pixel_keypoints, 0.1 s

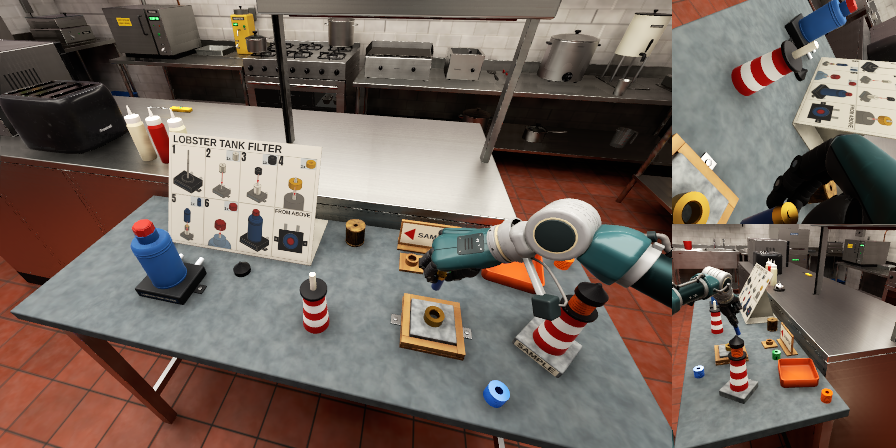R 203 99 565, 6 49 87, -98 -14 15, 10, tips 15 35 124, 23 61 125, 6 59 124, -10 41 57, -22 41 52. Base. Camera 1397, 0 -77 -64

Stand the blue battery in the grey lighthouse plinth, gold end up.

R629554460613592468603589466t502514495i498491497m500495499r500500500l501499500 B500500500
